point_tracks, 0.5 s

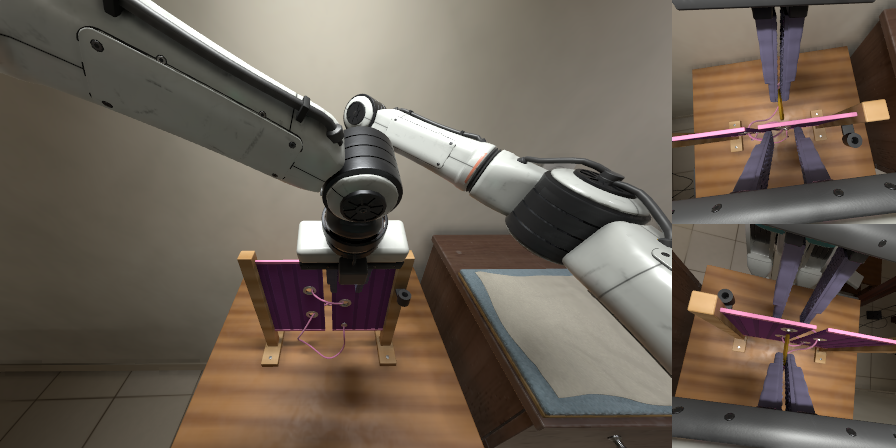R 19 63 457, -12 95 27, -99 -11 -9, 5. L 18 107 400, -1 57 82, 100 0 1, 32. Base. Head 0 35. Camera 1375, 0 -82 -58
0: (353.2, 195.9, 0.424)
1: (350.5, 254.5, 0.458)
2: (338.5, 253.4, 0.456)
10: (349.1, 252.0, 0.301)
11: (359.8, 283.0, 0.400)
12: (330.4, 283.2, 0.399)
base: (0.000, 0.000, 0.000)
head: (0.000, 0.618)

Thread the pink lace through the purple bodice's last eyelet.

0: (355.0, 203.3, 0.400)
1: (350.2, 264.6, 0.433)
2: (340.0, 263.5, 0.431)
10: (348.9, 251.9, 0.299)
11: (359.9, 283.1, 0.398)
12: (330.4, 283.2, 0.398)
